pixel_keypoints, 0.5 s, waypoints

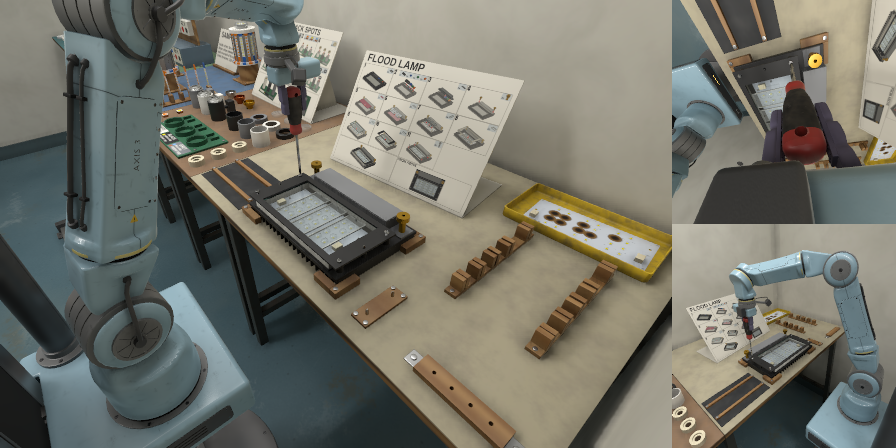R -102 -244 776, 3 79 61, 79 -39 47, 31. Base. Camera 499, -3 -79 -61

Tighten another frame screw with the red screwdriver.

R445239505442334506460326503 B500500500
